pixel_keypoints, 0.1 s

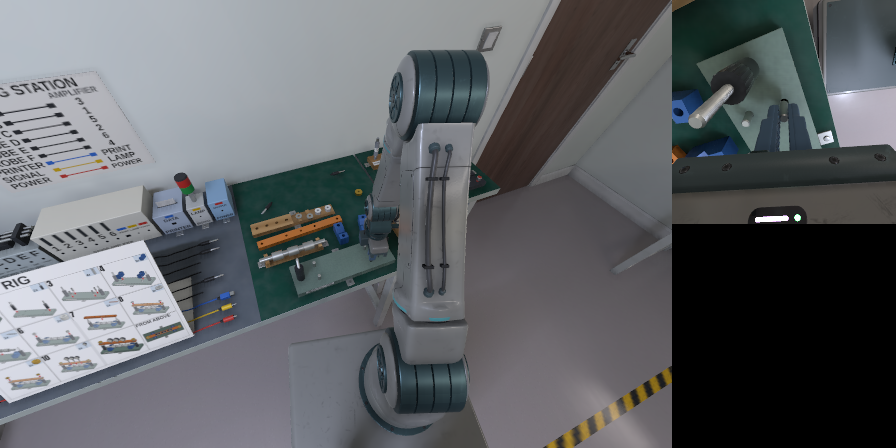R 112 96 834, 0 62 79, 11 78 -62, 9. Base. Head -9 52. Camera 770, 0 -62 -78

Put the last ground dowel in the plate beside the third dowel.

R539512507534541502534550509 E501500
